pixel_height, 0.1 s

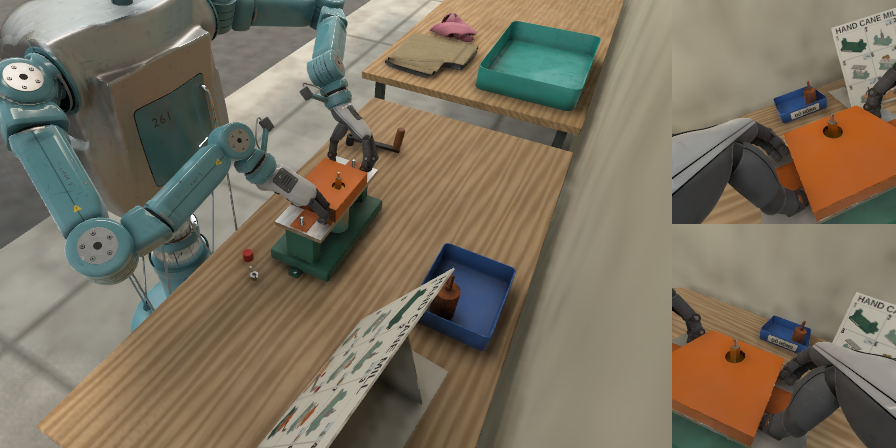R -49 653 732, 20 91 36, 83 4 -56, 55, tips 15 12 125, 21 81 125, 4 82 125. L 33 655 881, -20 91 -36, -91 -4 41, 55, tips 15 -12 124, 22 -82 125, 4 -82 125. Base. Camera 797, 1 69 72, 100 -1 0

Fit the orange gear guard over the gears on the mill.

R306208145501500499504t515498499i501502500m500501500 L347163144499500501503t515502500i501499500m500499500 B500500500
